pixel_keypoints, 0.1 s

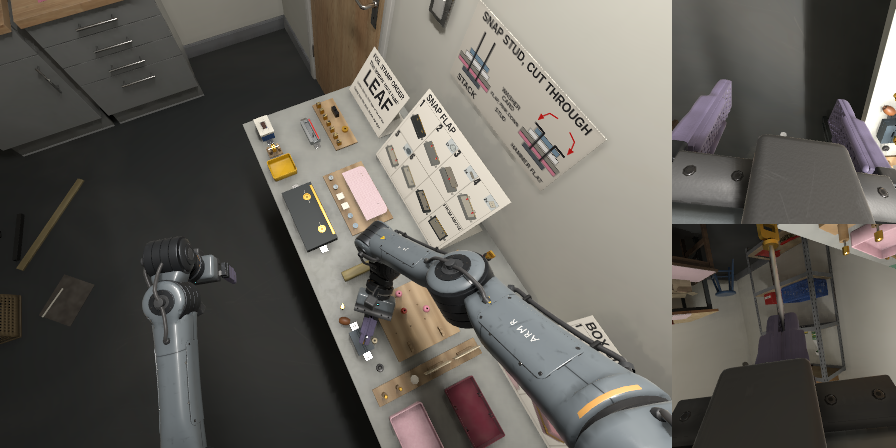R 75 296 848, -24 95 18, 96 26 -11, 4. L -300 136 783, 0 36 93, 99 -16 6, 94. Base. Camera 1043, 0 -36 -93

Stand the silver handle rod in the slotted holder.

R540606497525666501531669502 L354566500 B500500500
